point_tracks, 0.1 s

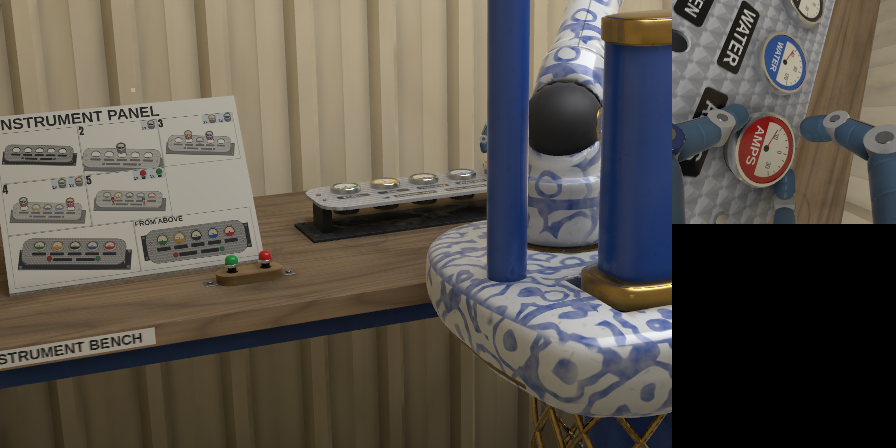R 311 -133 2079, -69 64 33, -19 -60 77, 51, tips 0 -38 147, 19 11 142, -34 21 147. Base. Camera 554, -4 -96 -28
0: (538.9, 114.3, 2.040)
1: (498.4, 165.5, 2.051)
2: (487.3, 145.7, 2.106)
3: (0.000, -0.038, 0.147)
4: (0.019, 0.011, 0.142)
5: (-0.034, 0.021, 0.147)
base: (0.000, 0.000, 0.000)

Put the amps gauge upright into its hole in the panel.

0: (538.8, 117.2, 2.041)
1: (497.2, 166.2, 2.059)
2: (488.5, 150.6, 2.101)
3: (0.000, -0.025, 0.144)
5: (-0.021, 0.006, 0.142)
base: (0.000, 0.000, 0.001)
